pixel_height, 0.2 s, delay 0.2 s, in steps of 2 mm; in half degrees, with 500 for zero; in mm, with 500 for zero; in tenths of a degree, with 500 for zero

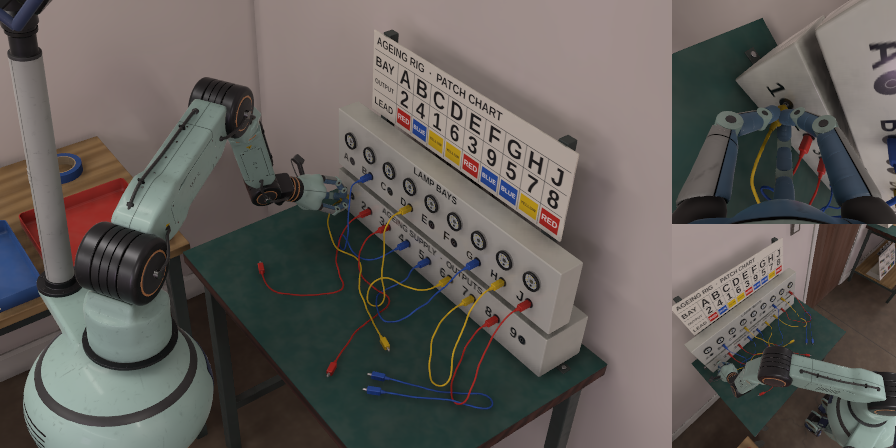R 11 1259 1678, 73 49 47, 68 -43 -60, 3, tips 0 -13 145, 2 0 143, -11 7 146. Base. Camera 2090, 0 63 78, 100 0 0

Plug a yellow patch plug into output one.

R344194416500500500497t499518490i492495494m518482485 B500500500
